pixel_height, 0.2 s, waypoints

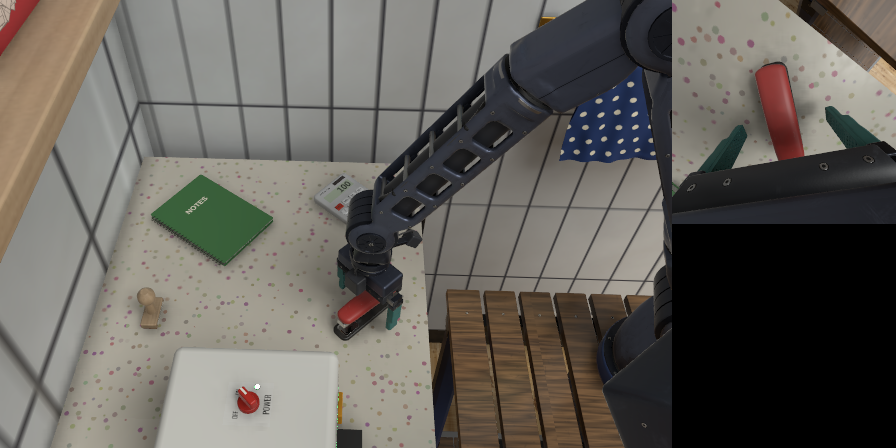R 63 1003 669, 0 100 0, 68 0 -73, 110. Camera 1042, 0 76 65, 100 -1 0

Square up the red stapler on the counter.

R366308016500500500500
